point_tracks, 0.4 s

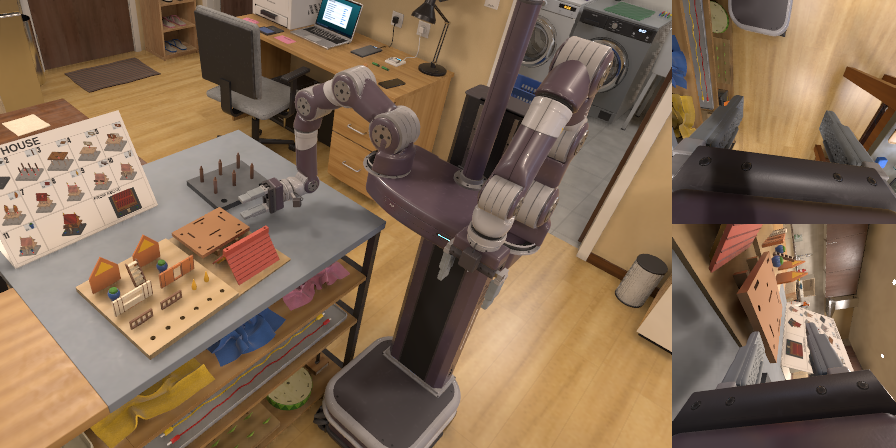R -272 -51 1525, -81 38 -45, 4 -73 -68, 52. L 262 127 1033, -12 77 62, 73 50 -48, 94. Base. Camera 1013, 11 -77 -63
0: (278.2, 191.8, 1.580)
1: (244.8, 214.9, 1.550)
2: (242.8, 196.7, 1.501)
10: (482.2, 241.1, 0.958)
11: (489.1, 301.7, 1.006)
12: (441.2, 270.4, 1.060)
base: (0.000, 0.000, 0.000)

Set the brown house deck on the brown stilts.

0: (278.3, 192.9, 1.584)
1: (244.8, 216.0, 1.555)
2: (242.8, 198.0, 1.505)
10: (482.4, 241.3, 0.958)
11: (489.4, 301.9, 1.006)
12: (441.5, 270.6, 1.060)
